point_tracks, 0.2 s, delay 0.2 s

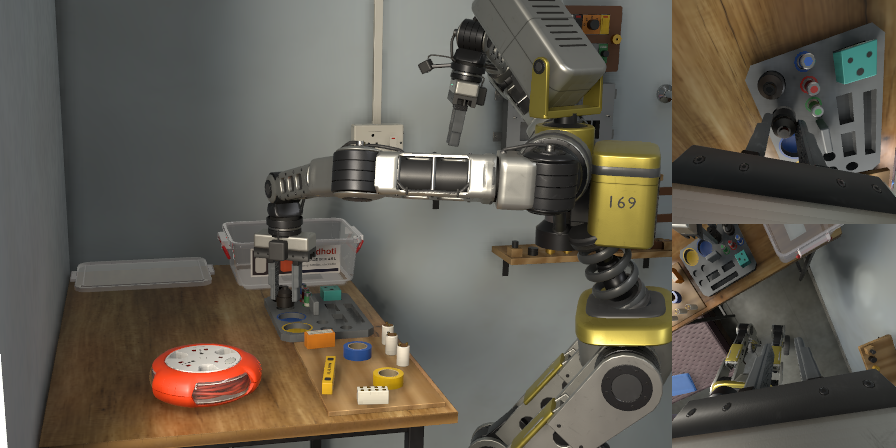R 238 -173 1952, -18 96 22, 2 -22 97, 30. L -98 134 1857, 0 97 23, 95 7 -31, 33. Base. Camera 594, 1 -97 -23
0: (464.6, 79.3, 1.926)
1: (453.5, 139.6, 1.928)
2: (451.2, 136.3, 1.977)
10: (283.8, 232.2, 1.830)
11: (297.2, 293.9, 1.849)
12: (271.7, 291.3, 1.866)
base: (0.000, 0.000, 0.000)

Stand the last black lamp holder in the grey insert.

10: (283.3, 233.5, 1.831)
11: (296.2, 295.2, 1.850)
12: (271.5, 292.6, 1.866)
